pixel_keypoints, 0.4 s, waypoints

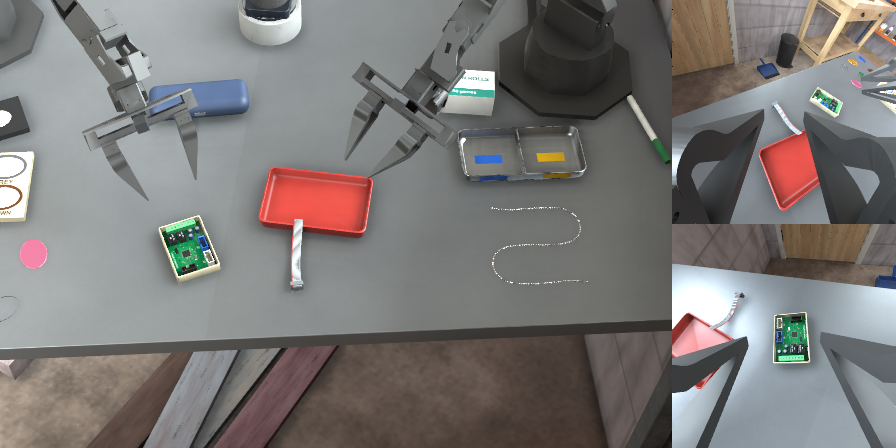R -221 -56 1444, 37 90 24, -90 41 -14, 66. L 34 -80 1406, -60 79 9, -77 -61 19, 36. Camera 1232, 1 -60 -80

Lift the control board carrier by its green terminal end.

R311358522365475523305501518 L506363496464490501505506502
